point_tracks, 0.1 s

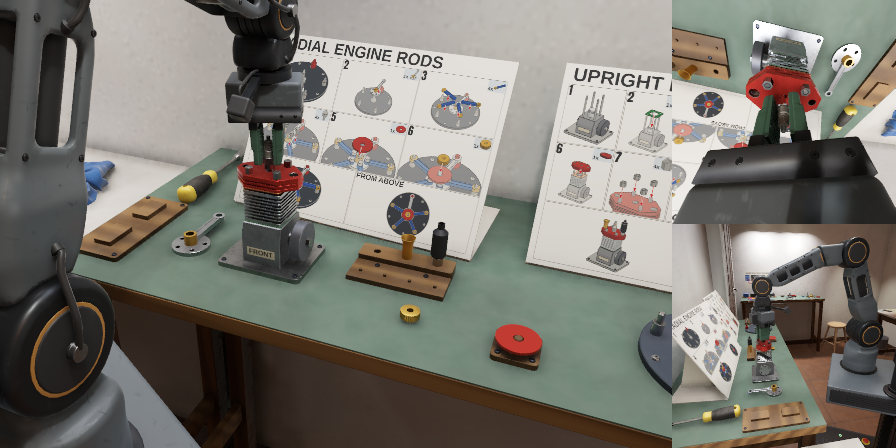R -92 -98 845, 0 88 48, -100 -1 0, 15. Base. Camera 488, 2 -88 -48
0: (263.2, 63.0, 0.787)
1: (280.5, 151.2, 0.845)
2: (255.0, 151.0, 0.845)
base: (0.000, 0.000, 0.000)

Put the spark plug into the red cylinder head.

0: (262.7, 63.1, 0.786)
1: (276.3, 153.6, 0.837)
2: (258.2, 149.4, 0.850)
